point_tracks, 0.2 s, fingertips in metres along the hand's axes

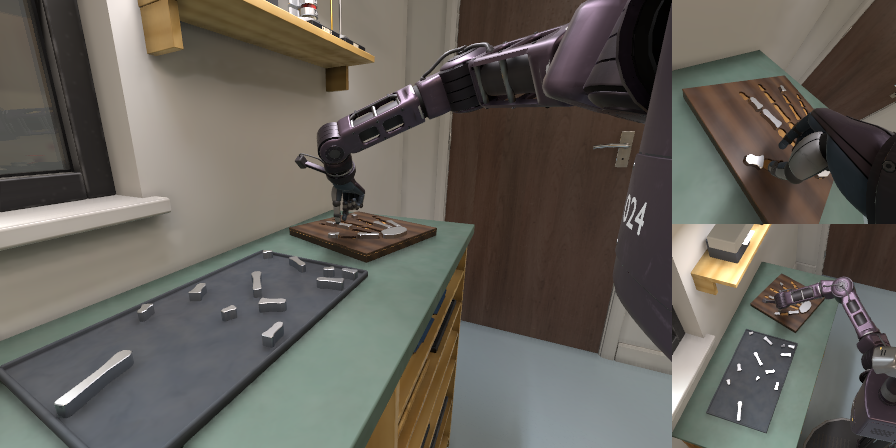R 13 -15 768, -9 95 29, 46 -22 86, 10, tips 13 23 104, 13 56 105, 5 36 62, -8 34 55, -18 33 50. Base. Camera 260, -2 -96 -26
0: (345.2, 166.7, 0.733)
1: (337.6, 217.9, 0.755)
2: (343.3, 215.4, 0.781)
3 thumb: (0.013, 0.023, 0.104)
4 index: (0.013, 0.056, 0.105)
5 middle: (0.005, 0.036, 0.062)
6 ring: (-0.008, 0.034, 0.055)
7 little: (-0.018, 0.033, 0.050)
base: (0.000, 0.000, 0.000)

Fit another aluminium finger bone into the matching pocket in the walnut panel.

0: (329.1, 169.2, 0.691)
1: (320.4, 223.4, 0.711)
2: (324.3, 220.2, 0.739)
3 thumb: (0.013, 0.024, 0.104)
4 index: (0.013, 0.055, 0.105)
6 ring: (-0.008, 0.033, 0.055)
